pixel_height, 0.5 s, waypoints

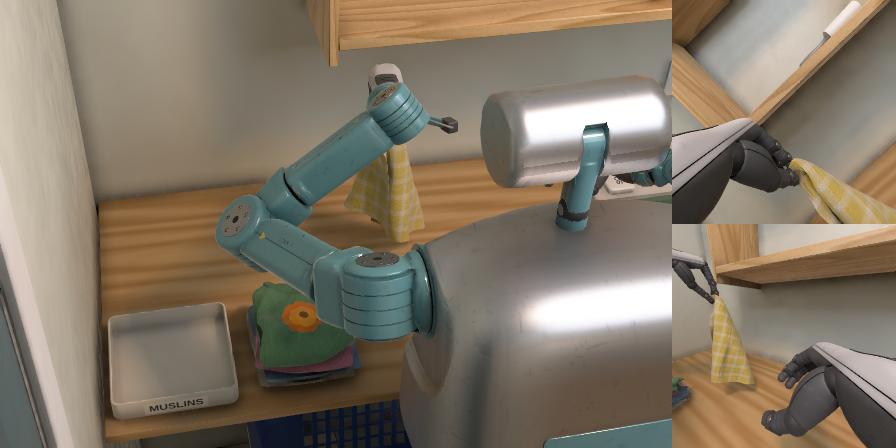R 386 1022 1319, -69 71 -13, -35 -17 92, 45, tips 15 17 124, 21 77 125, 4 77 125. L 84 886 1359, -7 86 50, 12 51 -85, 0, tips 15 -37 126, 22 -51 126, 3 -49 127. Base. Camera 1234, 1 64 77, 100 -1 0

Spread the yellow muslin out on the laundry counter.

R559191211491507515499t500500500i500500500m500500500 L423085403507522500501t504461480i496523488m502514491 B500500500
